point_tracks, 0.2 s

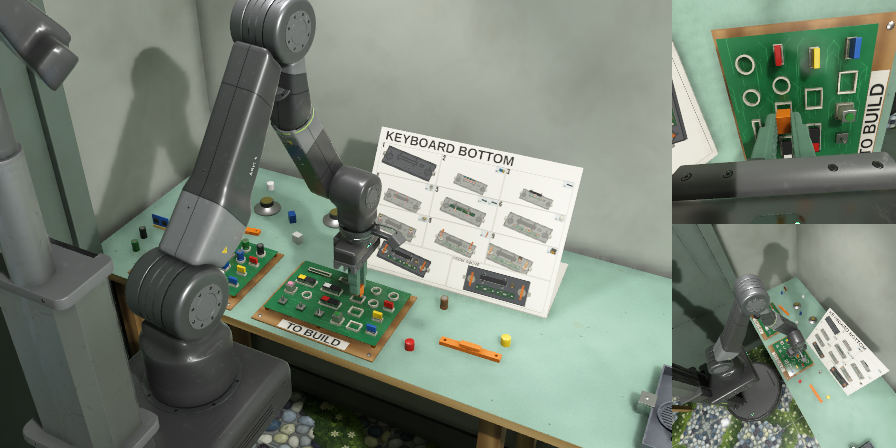R 43 122 1555, 2 82 57, -48 51 -72, 15. Base. Camera 1039, -2 -82 -57
0: (356.3, 235.4, 1.487)
1: (360.5, 279.3, 1.567)
2: (352.6, 289.2, 1.543)
base: (0.000, 0.000, 0.000)

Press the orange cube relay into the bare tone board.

0: (356.7, 238.0, 1.489)
1: (359.2, 283.8, 1.565)
2: (354.6, 289.5, 1.550)
